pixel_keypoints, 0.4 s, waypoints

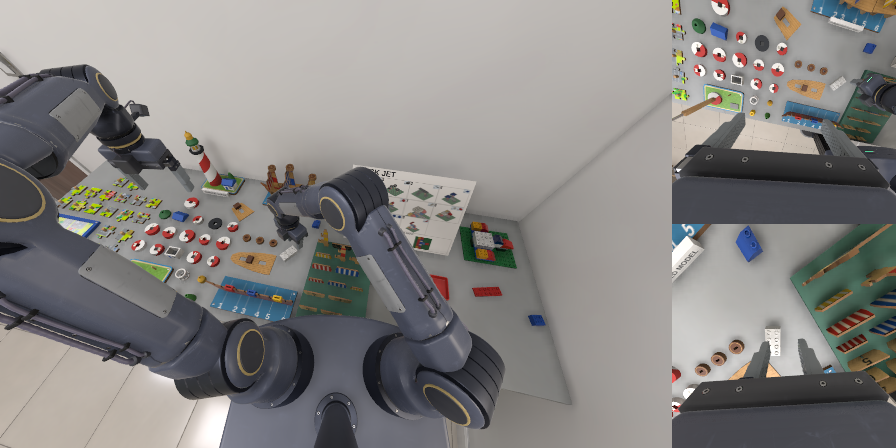R -148 64 811, 0 56 83, 75 55 -37, 40. L -427 -97 561, 0 57 82, 100 5 -3, 110. Base. Camera 806, 0 -56 -83

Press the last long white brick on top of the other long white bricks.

R443509551445527546454542545 L293379500 B500500500
